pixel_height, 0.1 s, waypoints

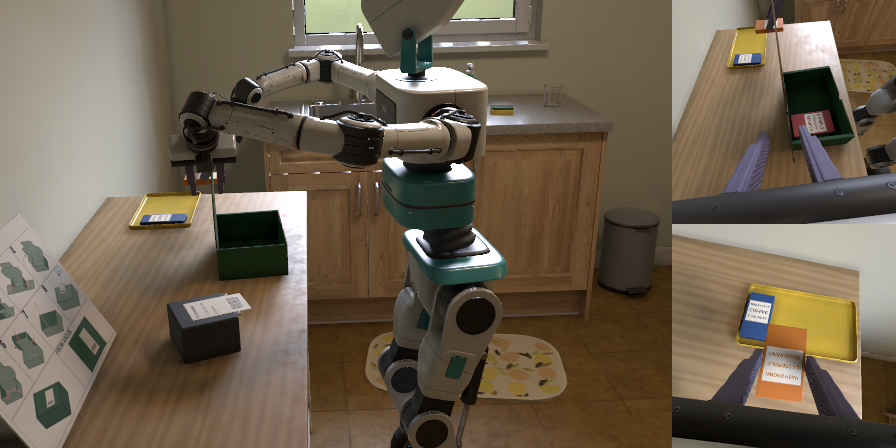R -379 602 2069, -51 86 -4, -8 0 100, 64. L -288 490 1567, -10 77 63, 99 0 17, 45. Base. Camera 727, -1 35 94, 100 2 0

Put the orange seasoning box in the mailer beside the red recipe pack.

R235173144499495499497 L206186237499501500500 B500500500
